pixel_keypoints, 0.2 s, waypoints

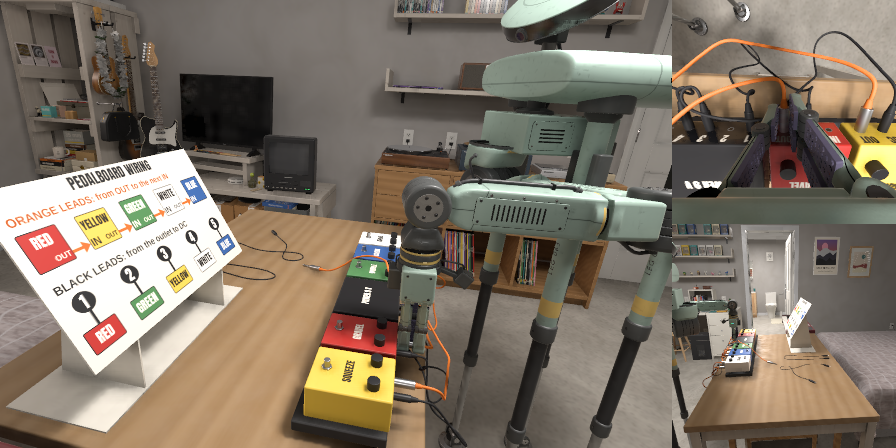R 130 198 646, -2 94 33, -19 32 -93, 12. Base. Camera 1216, 5 -94 -33

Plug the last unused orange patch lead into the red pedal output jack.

R577575502570663494570673511 B500500500
